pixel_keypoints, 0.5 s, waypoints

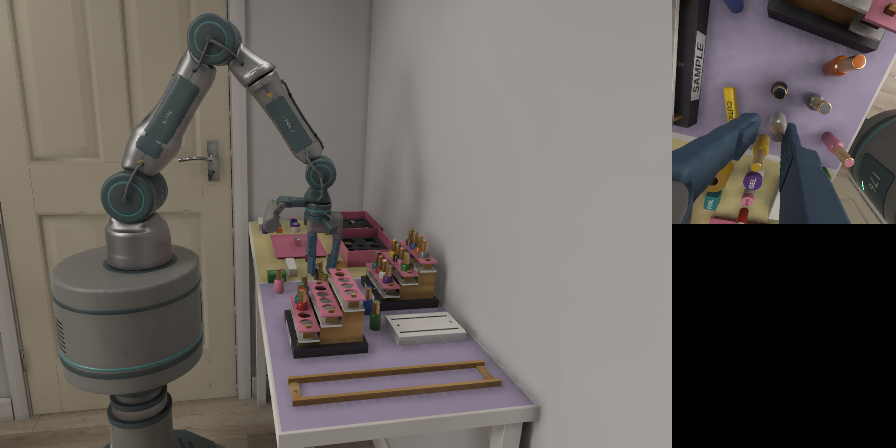R -54 115 1272, -7 96 27, -98 -2 -21, 30. Base. Camera 1305, 3 -96 -28

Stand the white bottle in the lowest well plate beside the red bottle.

R482501501482569498474569503 B500500500
